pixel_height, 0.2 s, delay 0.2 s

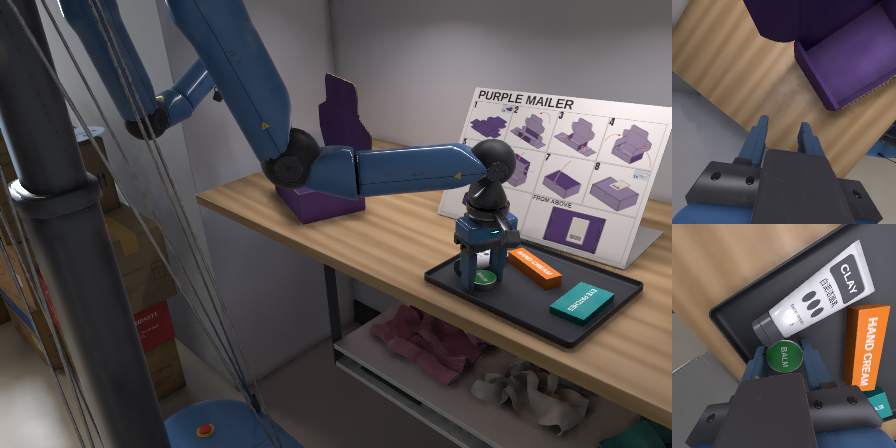R 214 538 870, -3 100 8, 93 0 36, 48. L -221 398 1522, 40 92 1, -35 17 -92, 44. Base. Camera 559, -4 43 90, 100 9 0

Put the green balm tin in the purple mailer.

R480258057500500500492 L268124161 B500500500
